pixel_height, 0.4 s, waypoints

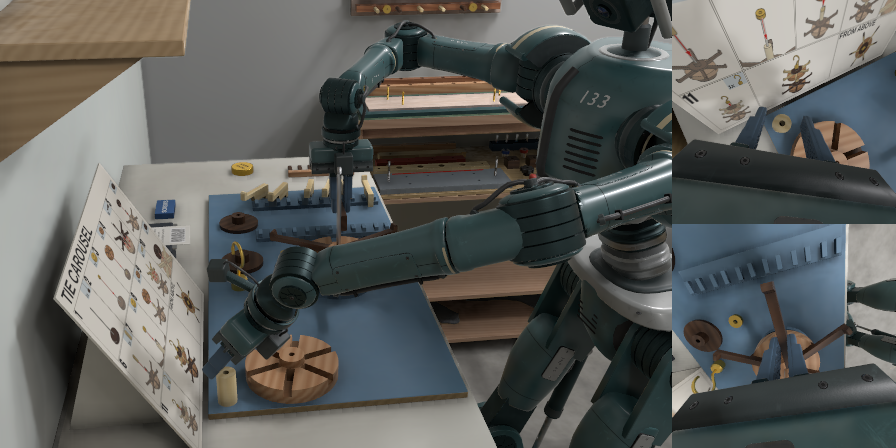R 13 632 1358, 0 100 -3, 99 0 13, 11. L -152 669 927, -52 80 30, 51 1 86, 48. Base. Camera 756, 0 44 90, 100 -1 0

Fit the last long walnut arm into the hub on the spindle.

R333217107499500500489 L224357087 B500500500
